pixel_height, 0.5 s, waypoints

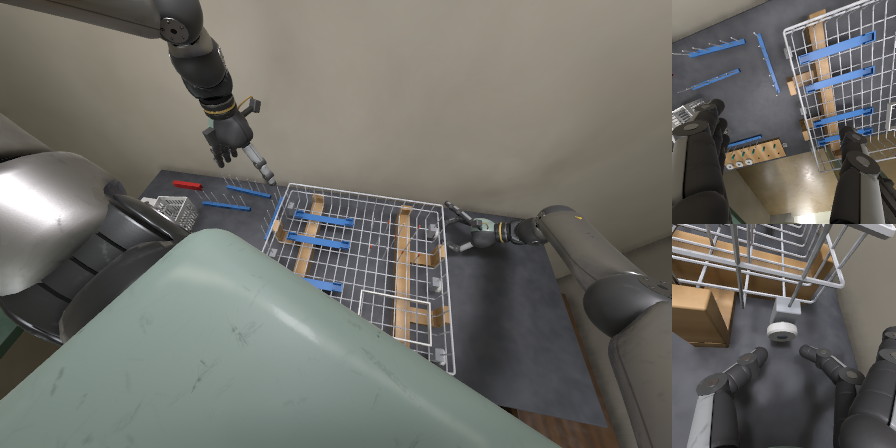R 380 679 382, -70 64 33, 15 -31 94, 36, tips 0 -28 145, 23 103 129, 0 26 146, -23 102 130. L -218 397 410, 0 100 0, 84 0 -54, 126, tips 0 76 145, 23 -74 147, 0 -74 147, -23 -74 147. Base. Camera 734, 0 85 53, 100 0 0

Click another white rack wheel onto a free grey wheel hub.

R444233054500500500473t500513499i500496503m500487499r500498501 L247167336500500500500 B500500500
